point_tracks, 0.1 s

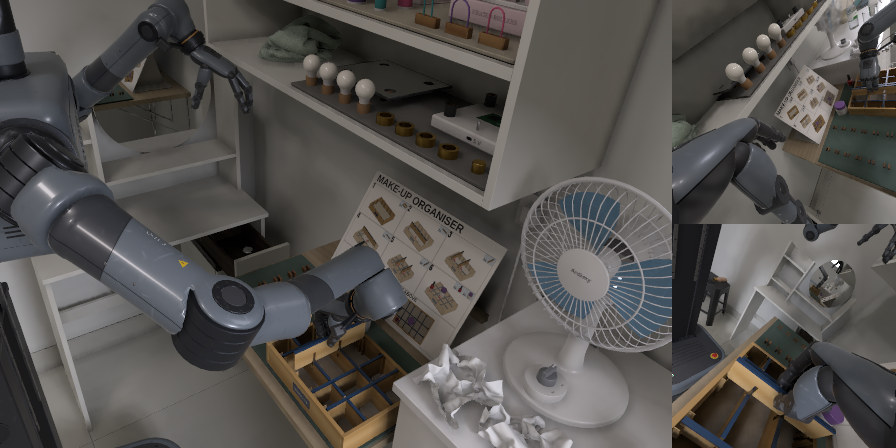R -16 231 1090, -10 81 58, -59 -51 62, 0, tips 16 38 123, 24 54 124, 6 54 124, -13 42 56. L -270 -279 1261, -6 84 53, -100 -5 -4, 96, tips 17 13 122, 29 -106 123, 6 -107 125, -18 -107 121. Base. Camera 1669, 6 -84 -54
0: (333.1, 293.3, 1.021)
1: (330.0, 340.0, 1.084)
2: (324.3, 333.6, 1.096)
3: (0.016, 0.038, 0.123)
4: (0.024, 0.054, 0.124)
5: (0.006, 0.054, 0.124)
6: (-0.013, 0.042, 0.056)
10: (217.0, 52.6, 1.197)
11: (195.1, 102.9, 1.259)
12: (244.7, 105.7, 1.263)
13: (0.017, 0.013, 0.122)
14: (0.029, -0.106, 0.123)
15: (0.006, -0.107, 0.125)
16: (-0.018, -0.107, 0.121)
base: (0.000, 0.000, 0.000)

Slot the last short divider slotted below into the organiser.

0: (332.8, 298.5, 1.027)
1: (329.8, 344.7, 1.090)
2: (324.2, 338.3, 1.102)
3: (0.020, 0.062, 0.113)
4: (0.023, 0.041, 0.120)
5: (0.006, 0.043, 0.118)
10: (217.0, 52.6, 1.197)
11: (195.0, 102.9, 1.259)
12: (244.7, 105.7, 1.263)
